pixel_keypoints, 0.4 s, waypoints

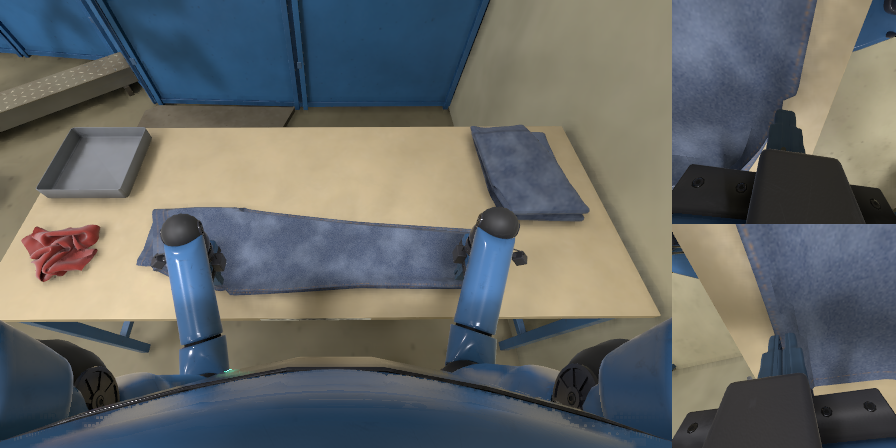R 329 132 813, 0 58 81, 12 -81 58, 5. L -311 146 804, 0 58 81, 0 81 -58, 0. Base. Head 0 60. Camera 1641, 0 -50 -87

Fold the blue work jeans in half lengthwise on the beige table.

R653528484632573484636554493 L346537484364577488366567488 B500500500 E499500
